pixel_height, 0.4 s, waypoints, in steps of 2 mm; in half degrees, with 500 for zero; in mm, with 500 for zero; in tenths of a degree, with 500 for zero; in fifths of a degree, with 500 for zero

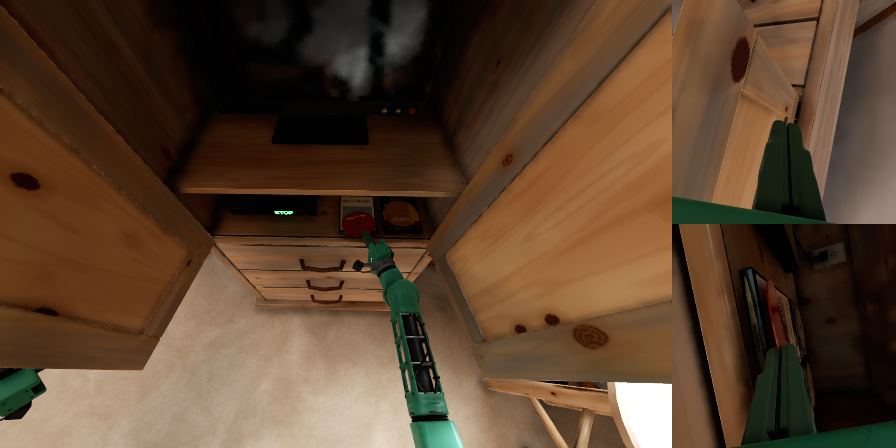R 93 649 405, -34 14 93, -5 -99 13, 0. L -557 565 77, 48 50 72, -83 0 56, 0. Base. Head 12 56. Camera 1502, 0 83 56, 100 0 0

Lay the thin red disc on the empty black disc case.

R362230424500500501524 L091333468500500500501 B501500500 E502500
